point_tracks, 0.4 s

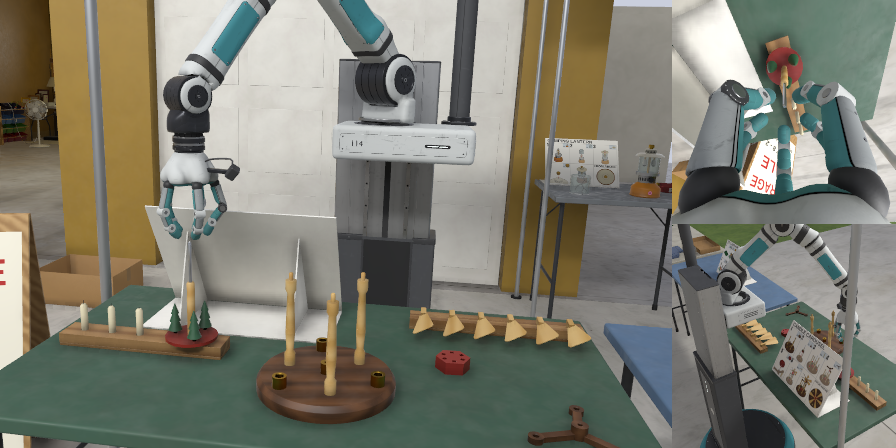R -280 9 1173, -3 98 22, -98 1 -20, 43, tips 0 -30 146, 28 -9 147, 18 24 147, -17 24 147, -28 -9 147. Base. Camera 529, 3 -97 -22
0: (188.4, 165.7, 1.147)
1: (206.6, 227.4, 1.179)
2: (172.9, 227.9, 1.167)
3: (0.000, -0.030, 0.146)
4: (0.028, -0.009, 0.147)
5: (0.018, 0.024, 0.147)
6: (-0.017, 0.024, 0.147)
7: (-0.028, -0.009, 0.147)
base: (0.000, 0.000, 0.000)

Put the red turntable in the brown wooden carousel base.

0: (188.0, 198.8, 1.161)
1: (206.0, 258.8, 1.194)
2: (172.7, 259.7, 1.181)
4: (0.029, -0.010, 0.147)
5: (0.017, 0.024, 0.147)
6: (-0.018, 0.024, 0.147)
7: (-0.029, -0.010, 0.147)
